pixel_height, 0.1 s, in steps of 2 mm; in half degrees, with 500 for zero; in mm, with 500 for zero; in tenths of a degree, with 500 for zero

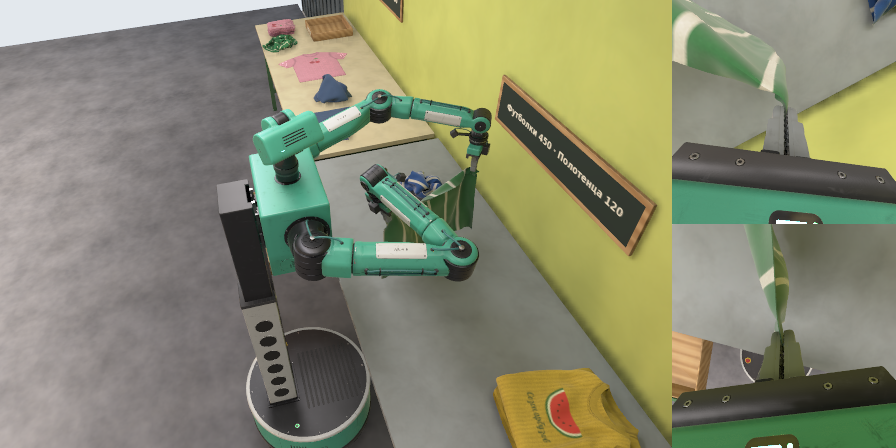R 110 1127 1248, 22 96 17, 62 0 -78, 2. L 467 1138 1529, 1 100 1, 48 -1 88, 2. Base. Camera 2297, -4 68 74, 100 6 0

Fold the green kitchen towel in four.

R383220574498501504498 L470169568499501500498 B500500500
